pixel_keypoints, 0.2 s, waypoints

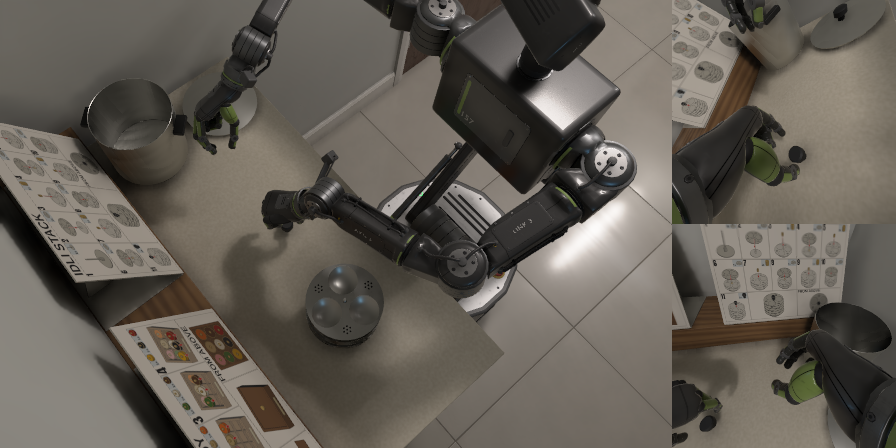R -246 -170 1312, 11 80 59, -98 20 -8, 25, tips 15 27 124, 23 66 125, 6 67 125, -10 40 66, -21 39 59. L -116 -18 1383, 1 37 93, 96 25 -11, 33, tips 15 -13 124, 14 -80 126, 6 -44 74, -10 -40 66, -21 -39 59. Base. Camera 1349, 2 -37 -93

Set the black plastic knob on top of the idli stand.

R373305500397378500374384500i500500500r500500499l500500499 L444462514459498513438489513t500500500i500500500m500500500r500500500l500500500 B500500500
